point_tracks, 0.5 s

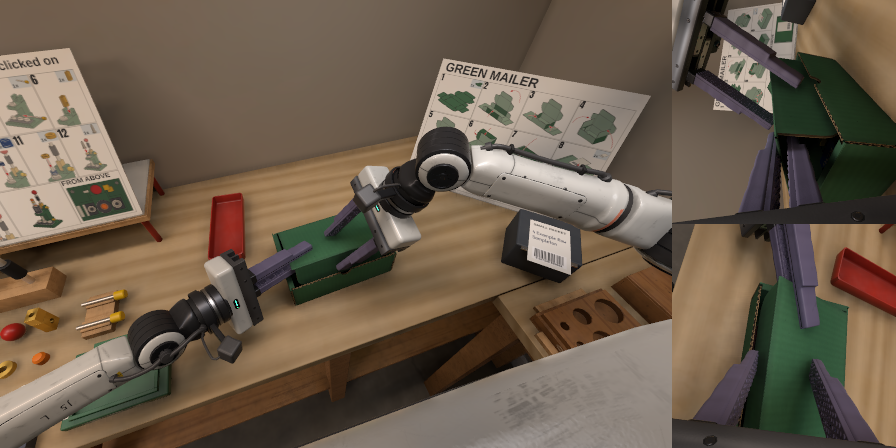R 5 44 541, -49 48 73, -34 -88 34, 58. L -59 53 541, 72 -41 56, 9 85 51, 8. Base. Head -17 51. Camera 553, 0 -63 -77
0: (375.0, 214.9, 0.453)
1: (344.8, 265.9, 0.528)
2: (330.5, 228.3, 0.555)
10: (246.4, 284.8, 0.475)
11: (304.6, 257.0, 0.548)
12: (302.4, 244.9, 0.534)
base: (0.000, 0.000, 0.000)
head: (-0.293, 0.886)

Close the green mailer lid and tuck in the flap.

0: (375.1, 215.3, 0.455)
1: (344.8, 266.0, 0.529)
2: (331.0, 229.8, 0.555)
10: (247.1, 284.9, 0.475)
11: (305.5, 259.2, 0.552)
12: (302.5, 242.8, 0.532)
head: (-0.294, 0.886)
